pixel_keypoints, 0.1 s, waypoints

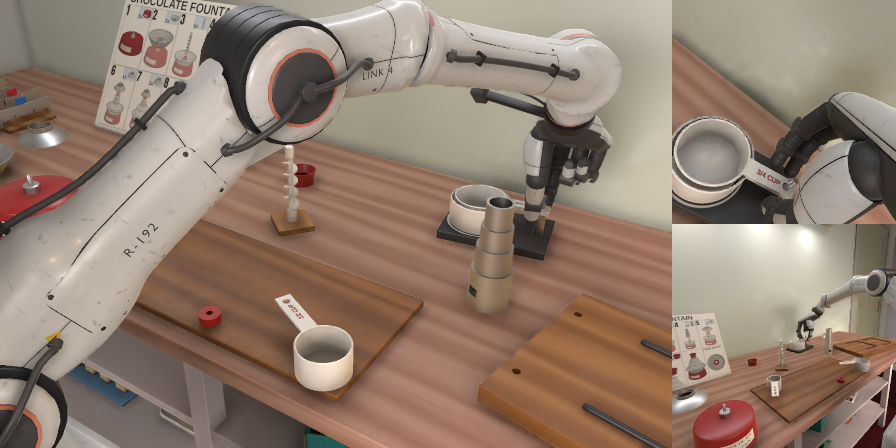R 315 -31 1025, -4 85 53, 45 -46 77, 34, tips 21 39 176, 34 94 177, 9 95 178, -14 58 86, -31 58 78. Base. Camera 553, 0 -87 -50

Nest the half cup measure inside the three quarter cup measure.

R714364500694481498701457501t499500500i500501500m500500500r500499505l501498504 B500500500
